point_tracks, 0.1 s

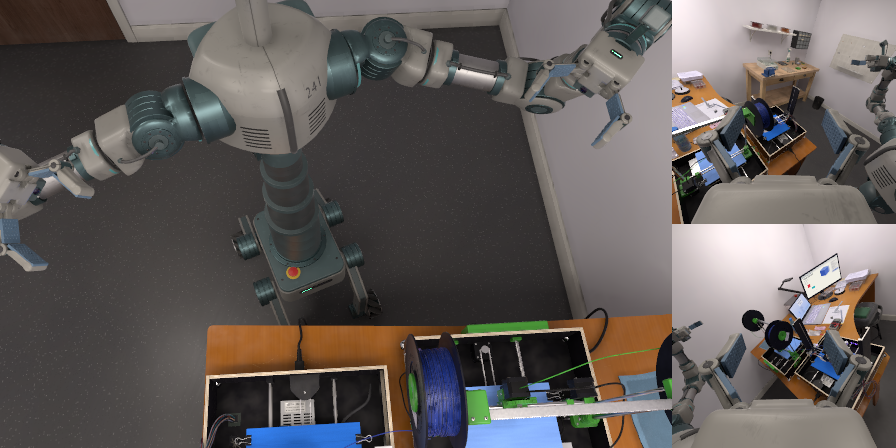R -325 9 606, 79 58 -19, -57 81 10, 96. L 302 -138 673, -63 73 -26, -77 -62 14, 96. Base. Camera 2009, -1 -42 -91
0: (-4.9, 174.0, 0.629)
1: (87.4, 191.0, 0.600)
2: (36.6, 270.0, 0.612)
10: (608.1, 59.9, 0.704)
11: (527.1, 93.1, 0.681)
12: (600.4, 145.0, 0.665)
base: (0.000, 0.000, 0.000)

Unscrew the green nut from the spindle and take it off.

0: (-8.8, 178.7, 0.629)
1: (83.1, 195.8, 0.599)
2: (32.9, 274.8, 0.612)
10: (605.6, 62.3, 0.701)
11: (524.0, 96.0, 0.678)
12: (597.5, 148.0, 0.662)
base: (0.000, -0.001, 0.000)
